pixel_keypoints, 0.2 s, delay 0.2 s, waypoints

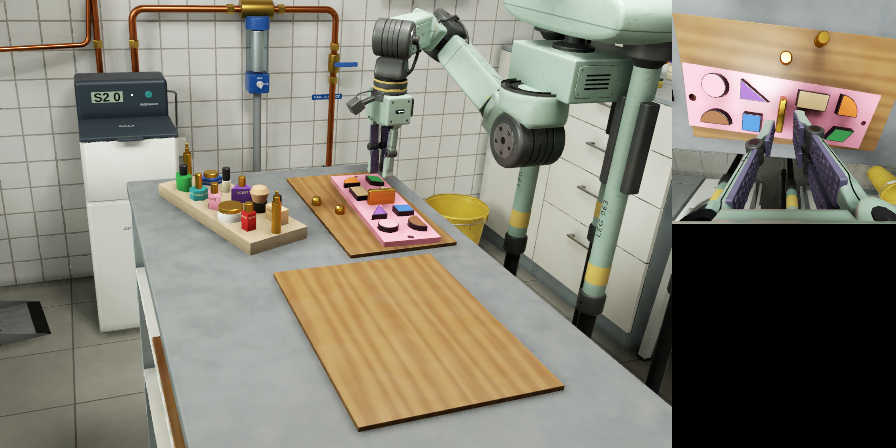R 93 -114 1350, -5 91 41, -43 -39 81, 23. Base. Camera 545, 5 -91 -41

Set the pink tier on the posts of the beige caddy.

R550332501550427500542415501 B499500500
